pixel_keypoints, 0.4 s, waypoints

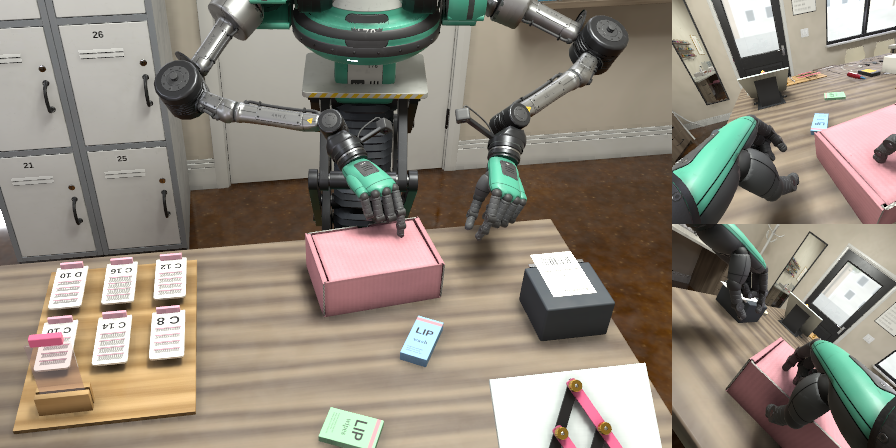R 101 6 1435, 23 93 28, 47 14 -87, 35, tips 15 12 125, 15 81 126, 6 44 74, -10 40 66, -22 39 60. L 253 7 1390, -42 87 24, -20 -35 92, 20, tips 15 -22 124, 15 -72 125, 6 -44 74, -10 -40 66, -22 -39 60. Base. Camera 937, 0 -80 -60

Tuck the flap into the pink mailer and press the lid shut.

R538416502545504501558510504t500500500i500496500m500500501r500500499l500500500 L682417524660510503667512506t500494499i500507499m500500500r500500499l501500499 B500501500
